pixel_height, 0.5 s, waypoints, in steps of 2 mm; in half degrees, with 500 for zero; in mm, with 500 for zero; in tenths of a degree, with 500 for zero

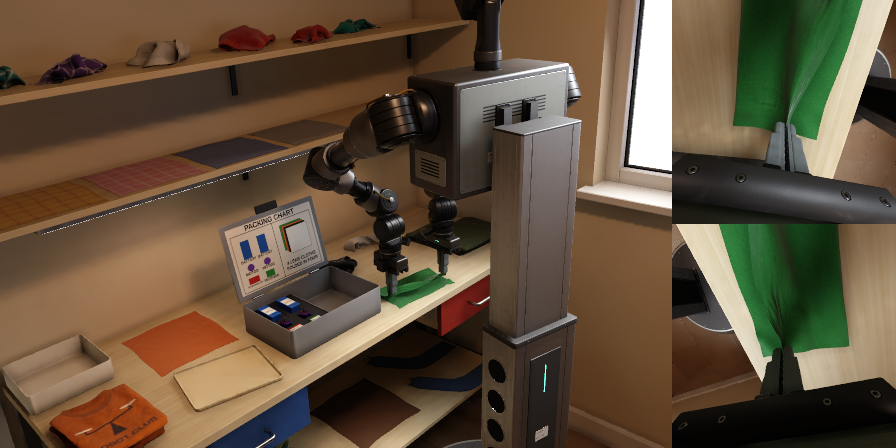R 288 923 1896, 0 100 0, -60 0 80, 2. L 110 927 1782, 0 100 0, 60 0 -80, 2. Base. Camera 1746, -3 36 93, 100 7 0

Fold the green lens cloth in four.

R445275401500500500498 L393295400500500500501 B500500501
